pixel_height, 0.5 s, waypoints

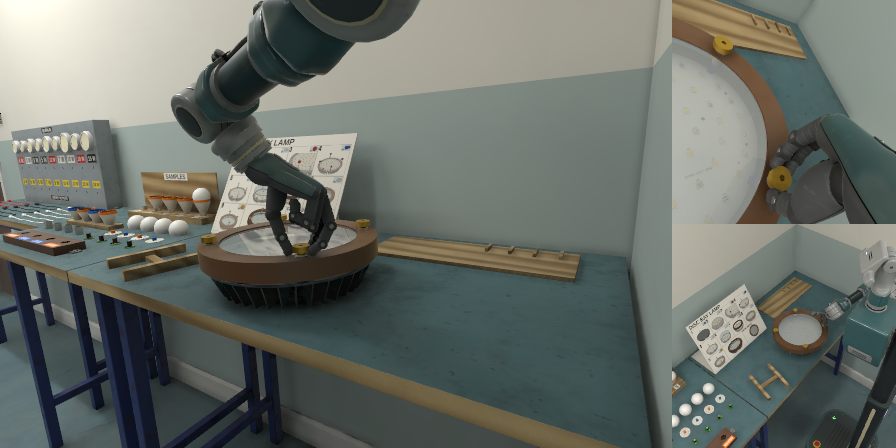R -58 146 552, -1 100 1, 99 0 14, 18, tips 14 29 124, 24 62 126, 6 63 125, -10 43 56, -22 41 51. Base. Camera 249, -1 21 98, 100 5 0

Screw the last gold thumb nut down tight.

R300244103499529500485t503509498i498496499m500499499r500500500l500501500 B500500500
